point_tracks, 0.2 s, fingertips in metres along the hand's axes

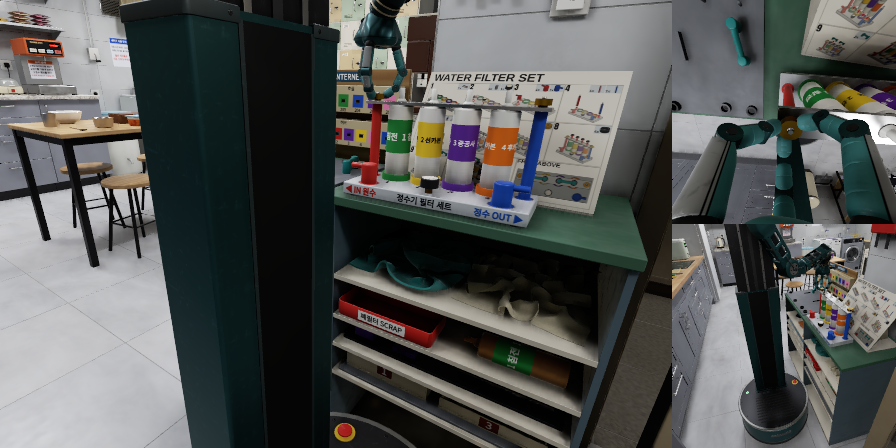R 85 -289 811, -4 94 35, 52 31 -79, 18, tips 0 -12 150, 23 13 148, -12 7 150. Base. Camera 983, 2 -94 -35
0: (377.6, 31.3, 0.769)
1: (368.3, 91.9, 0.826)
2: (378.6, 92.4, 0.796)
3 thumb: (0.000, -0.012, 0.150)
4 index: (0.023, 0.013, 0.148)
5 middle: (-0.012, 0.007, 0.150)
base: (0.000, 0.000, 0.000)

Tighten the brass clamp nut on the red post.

0: (377.5, 31.3, 0.769)
1: (370.1, 92.0, 0.819)
2: (376.5, 92.3, 0.801)
3 thumb: (0.000, 0.010, 0.136)
4 index: (-0.002, 0.000, 0.133)
5 middle: (0.013, -0.007, 0.132)
